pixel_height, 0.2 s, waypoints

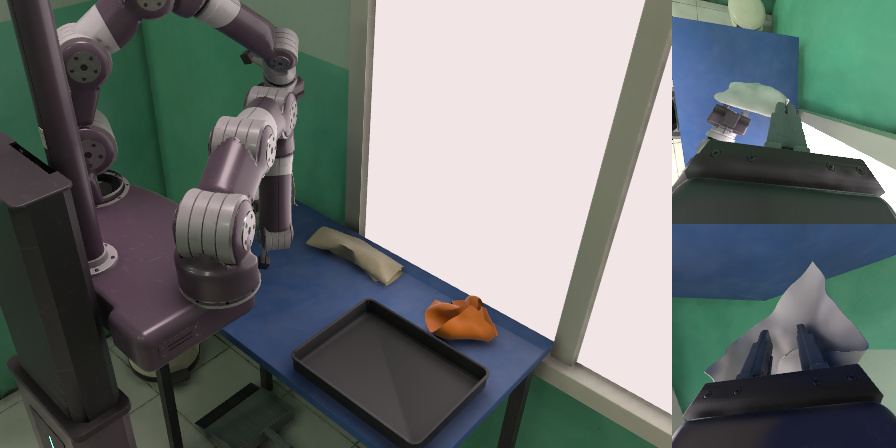R -176 930 1365, -28 37 89, -95 -2 -30, 36. L -116 695 1379, -8 89 45, 78 -22 58, 2. Base. Camera 1041, 1 58 82, 100 -1 0

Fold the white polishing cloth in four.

R254211111 L277119345500500500503 B500500500
